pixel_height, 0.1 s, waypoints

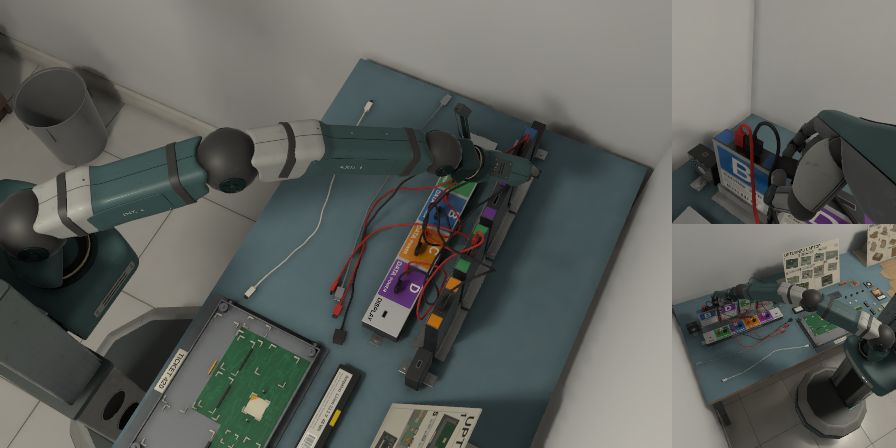R 242 1284 747, 19 87 46, 93 0 -37, 9, tips 18 30 106, 18 63 108, 6 45 64. Base. Camera 1431, -7 89 45, 100 7 0

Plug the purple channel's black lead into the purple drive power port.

R510170145500501501491t500504498i501497499m500499503 B501500500
